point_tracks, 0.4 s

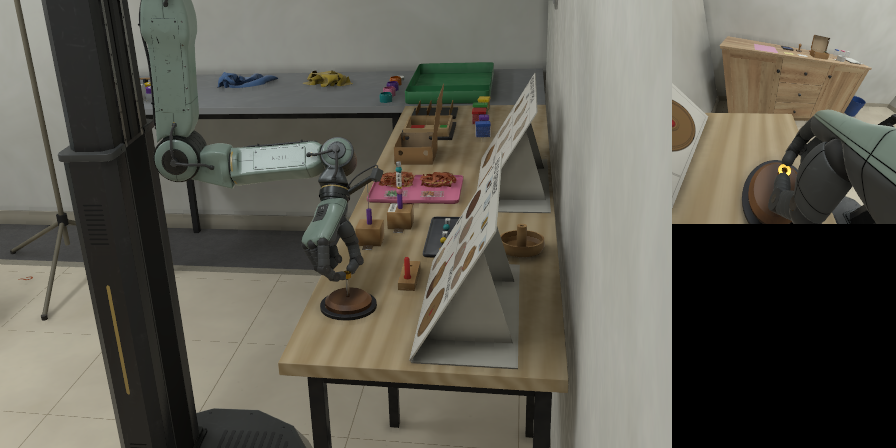R 22 110 1693, 36 92 12, -66 35 -67, 4, tips 23 39 129, 24 71 131, 8 53 79, -13 51 70. Camera 1621, -6 -92 -39
0: (324.1, 222.7, 1.678)
1: (349.4, 274.7, 1.701)
2: (341.8, 279.3, 1.685)
3: (0.023, 0.039, 0.129)
4: (0.024, 0.071, 0.131)
5: (0.008, 0.053, 0.079)
6: (-0.013, 0.051, 0.070)

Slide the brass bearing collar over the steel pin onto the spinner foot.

0: (324.9, 227.1, 1.682)
1: (349.5, 279.3, 1.703)
2: (343.2, 283.1, 1.690)
3: (0.023, 0.042, 0.128)
4: (0.024, 0.068, 0.130)
